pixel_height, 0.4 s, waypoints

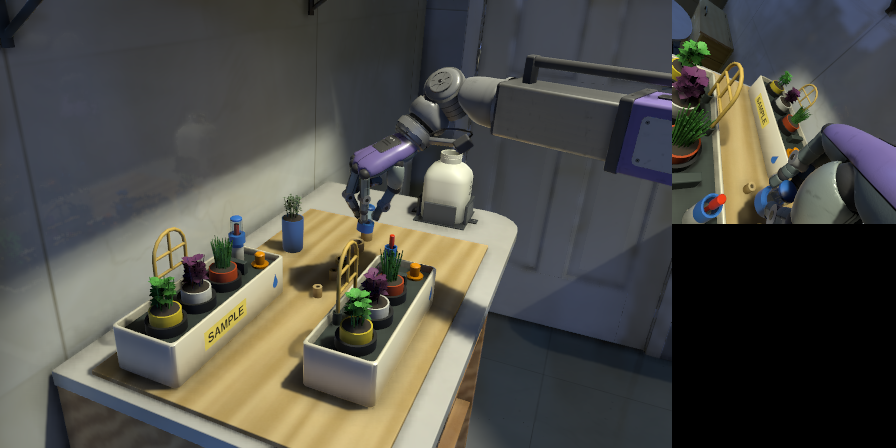R 65 359 850, -13 99 4, -91 -10 -40, 11, tips 15 34 122, 24 60 122, 5 60 122, -8 29 68, -17 30 59. Camera 519, 1 41 91, 100 -3 0

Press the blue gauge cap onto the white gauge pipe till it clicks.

R396208181502514508489t502520492i498490497m500491496r500500496l500501499
